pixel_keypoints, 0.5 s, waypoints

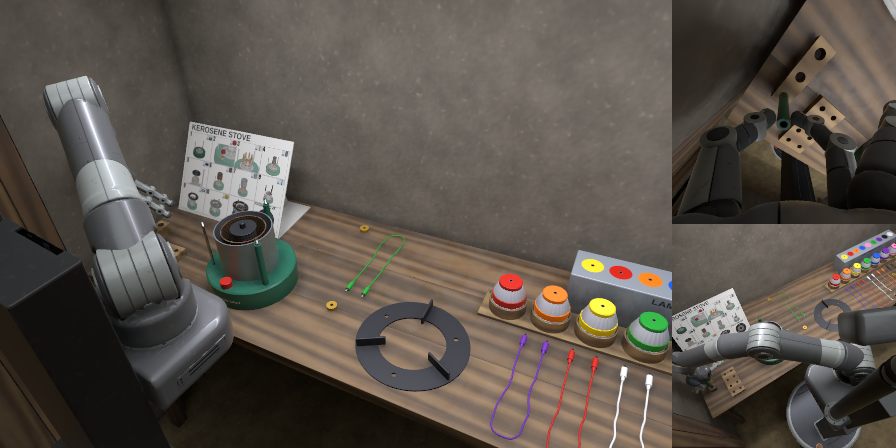R -619 -20 1546, 8 81 58, 99 -13 5, 19, tips 0 -23 176, 30 125 157, 0 19 178, -30 124 157. Base. Camera 1764, -8 -81 -58

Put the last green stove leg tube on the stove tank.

R280438501290490501296488500t500505499i500498502m500493497r500499502 B500500500
